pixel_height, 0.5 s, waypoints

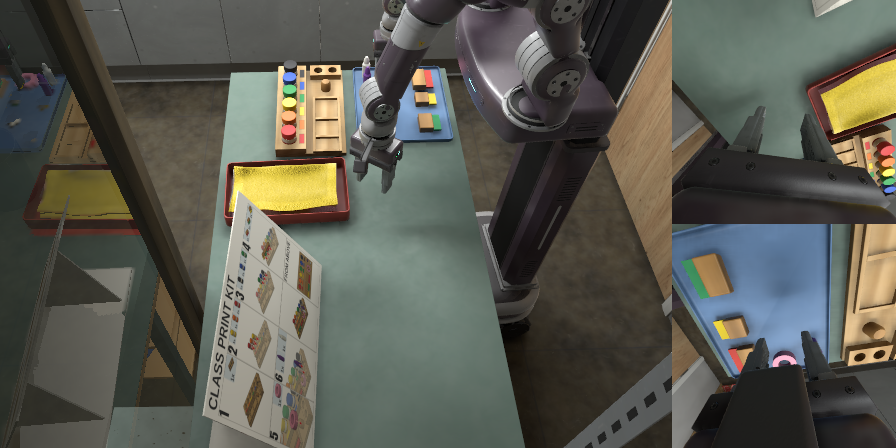R 140 1024 1223, 0 100 0, -100 0 -4, 48. L 80 950 800, 1 100 0, -84 1 55, 50. Base. Camera 1120, 0 81 58, 100 0 0

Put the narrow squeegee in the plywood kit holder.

R393081074500500500500 L373179170 B500500500
